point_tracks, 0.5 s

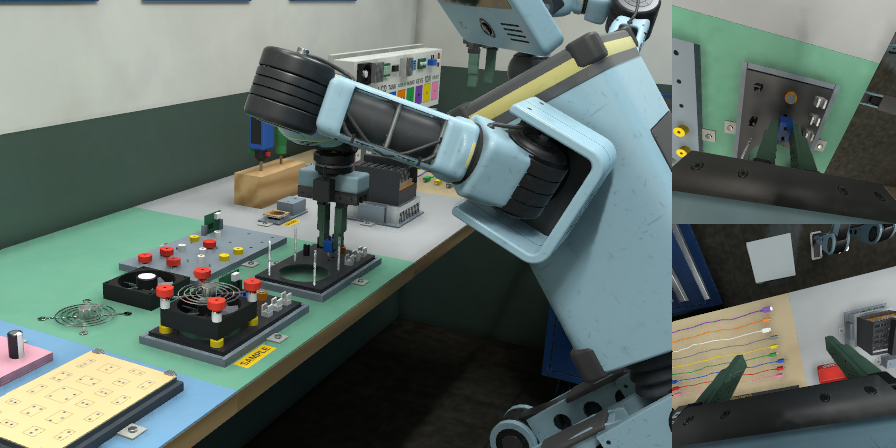R 328 -327 1853, -4 96 28, -46 23 -86, 110. L -8 28 1395, -4 96 27, 89 16 -43, 17. Base. Camera 470, 4 -96 -28
0: (484.7, 24.1, 1.819)
1: (488.5, 76.2, 1.909)
2: (470.8, 81.0, 1.797)
10: (332.9, 170.2, 1.362)
11: (340.0, 240.9, 1.387)
12: (320.8, 237.4, 1.402)
base: (0.000, 0.000, 0.000)

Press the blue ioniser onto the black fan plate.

0: (484.8, 24.2, 1.819)
1: (488.5, 76.3, 1.909)
2: (470.9, 81.1, 1.797)
10: (333.1, 173.0, 1.363)
11: (335.8, 242.8, 1.392)
12: (325.2, 240.8, 1.400)
